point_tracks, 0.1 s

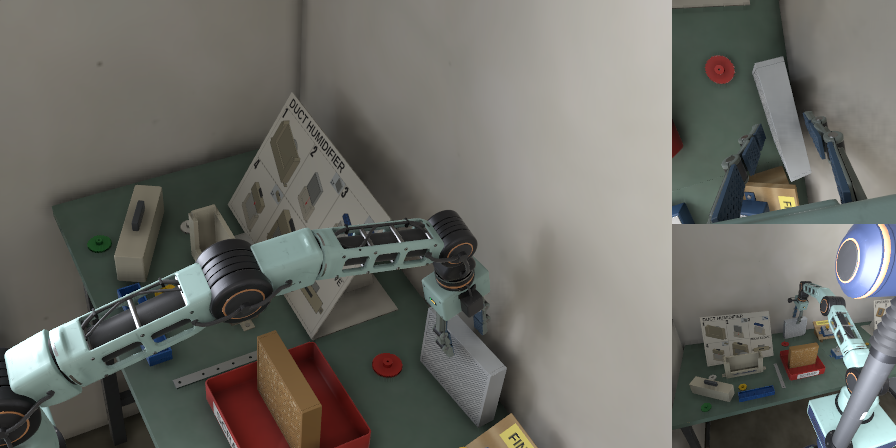R 223 193 1769, 17 61 77, 82 -52 23, 60. Base. Camera 1507, 5 -72 -69
0: (457.0, 295.4, 1.676)
1: (444.3, 346.2, 1.759)
2: (480.7, 321.1, 1.778)
base: (0.000, 0.000, 0.000)

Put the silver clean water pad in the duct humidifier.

0: (457.6, 302.9, 1.692)
1: (444.9, 352.8, 1.776)
2: (481.2, 328.0, 1.794)
